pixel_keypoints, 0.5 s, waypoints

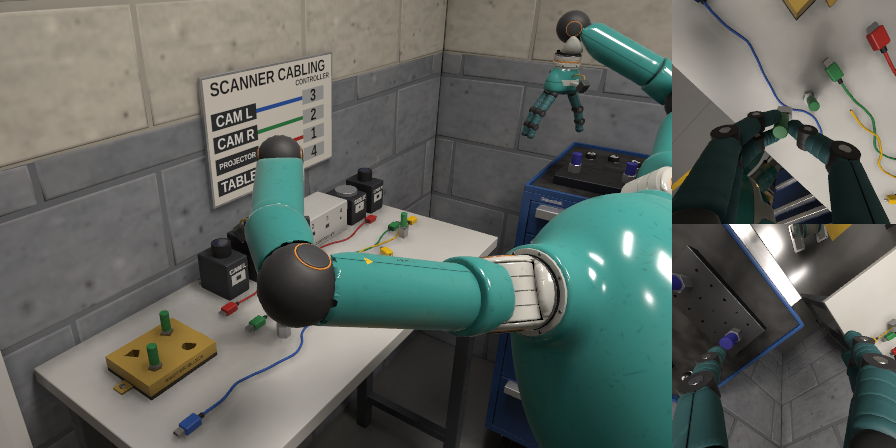R 534 -233 1322, -1 90 43, -95 13 -28, 126, tips 0 -75 146, 12 74 147, -12 74 147. L -83 115 932, 2 93 37, -17 -36 92, 5, tips 0 11 145, 12 -10 147, -12 -10 146. Base. Camera 634, 0 -90 -44

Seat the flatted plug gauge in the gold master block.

R725282500t500500500i500500500m500500500 L412505484417600482410606490t500491496i500508497m500507497 B500500500
